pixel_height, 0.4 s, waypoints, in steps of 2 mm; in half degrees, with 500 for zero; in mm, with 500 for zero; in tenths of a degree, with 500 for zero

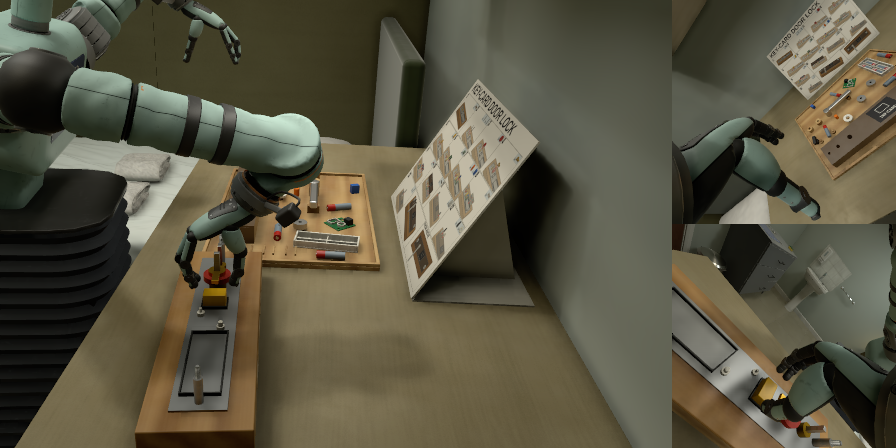R -140 419 728, -1 100 1, -100 -1 -6, 38, tips 13 14 104, 20 65 106, 5 64 105. L -246 242 1329, 0 100 0, -99 0 -12, 81, tips 13 10 103, 18 -89 104, 3 -90 105. Base. Camera 1327, 2 41 91, 100 -5 0

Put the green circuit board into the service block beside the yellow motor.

R213277454500500500523t500476499i493524498m500473458 L210058542 B500500500
